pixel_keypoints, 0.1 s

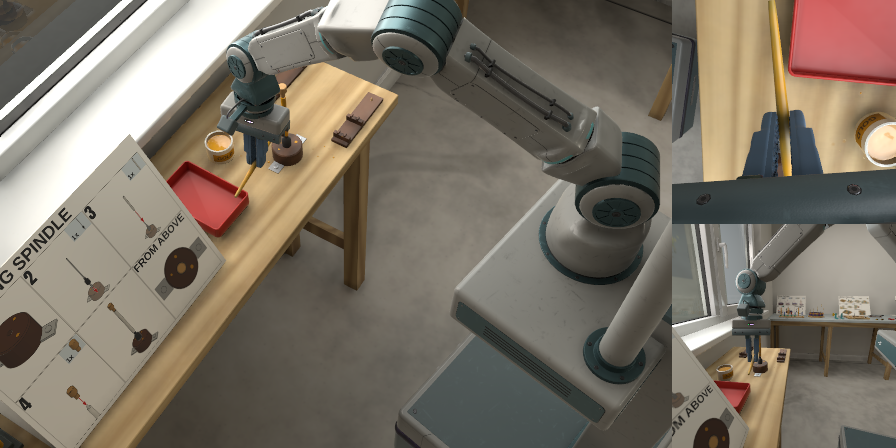R -144 -119 1499, -6 66 75, -93 -31 21, 9. Base. Camera 1276, -1 -56 -83

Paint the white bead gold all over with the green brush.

R420324500426403501416398499 B500500500
